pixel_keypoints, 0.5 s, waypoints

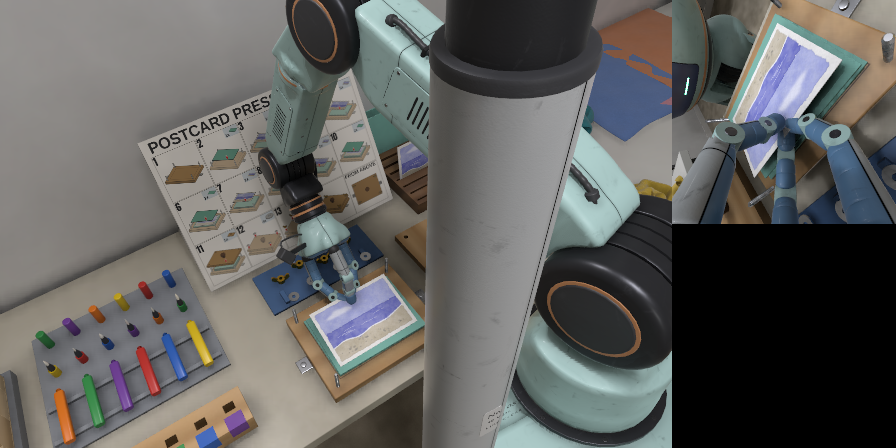R 21 124 866, 42 90 9, -30 4 95, 1, tips 0 -8 146, 6 7 147, -7 7 147. Base. Camera 1559, -8 -66 -75

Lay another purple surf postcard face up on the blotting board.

R481510499514605490507601510t500489500i510502499m491502499 B500500500
